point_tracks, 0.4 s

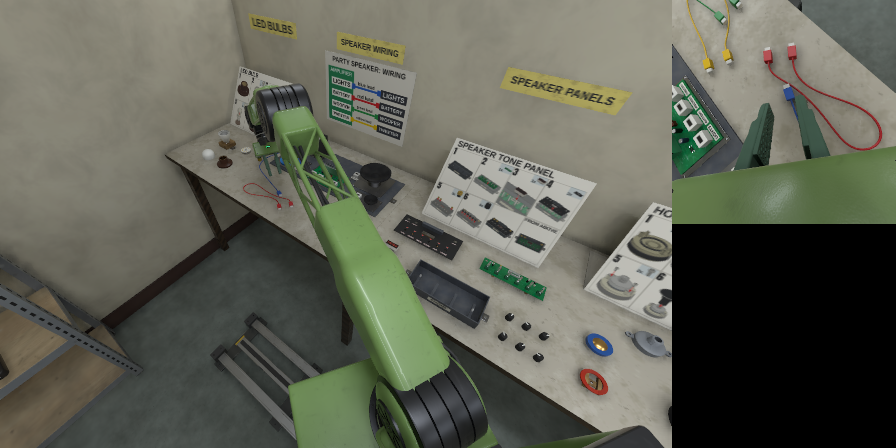R -248 -201 1147, 26 95 15, -92 29 -28, 29. Base. Camera 785, 0 -68 -74
0: (266.1, 145.1, 1.129)
1: (280.5, 172.8, 1.154)
2: (268.8, 175.7, 1.141)
base: (0.000, 0.000, 0.000)

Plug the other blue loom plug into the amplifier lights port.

0: (265.2, 150.3, 1.143)
1: (280.1, 177.1, 1.164)
2: (268.7, 180.3, 1.150)
